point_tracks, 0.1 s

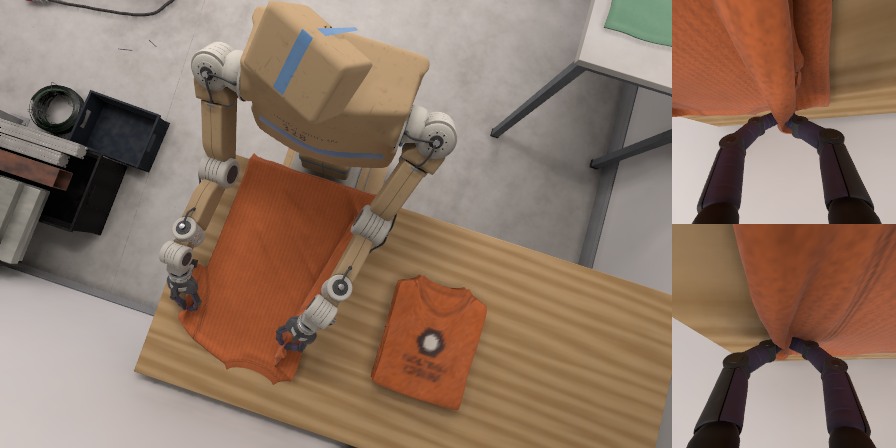R -470 261 1179, -13 75 65, 97 25 -8, 1, tips 0 -6 146, 0 11 146. L -149 360 1111, -47 58 67, 78 63 0, 2, tips 0 6 146, 0 -13 147. Base. Camera 1216, 0 -10 -99
0: (181.1, 281.1, 1.101)
1: (183.2, 304.8, 1.180)
2: (189.3, 306.6, 1.178)
3: (0.000, -0.006, 0.146)
4: (0.000, 0.011, 0.146)
10: (301.4, 328.1, 1.031)
11: (287.8, 346.1, 1.111)
12: (282.0, 341.4, 1.111)
13: (0.000, 0.006, 0.146)
14: (0.000, -0.013, 0.147)
base: (0.000, 0.000, 0.000)

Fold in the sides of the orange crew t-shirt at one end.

0: (181.9, 281.1, 1.105)
1: (184.2, 304.5, 1.185)
2: (190.1, 306.2, 1.183)
3: (0.000, 0.016, 0.133)
4: (0.000, -0.020, 0.128)
10: (296.8, 325.6, 1.048)
11: (282.5, 342.7, 1.128)
12: (277.5, 338.4, 1.128)
13: (0.000, -0.005, 0.141)
14: (0.000, 0.004, 0.140)
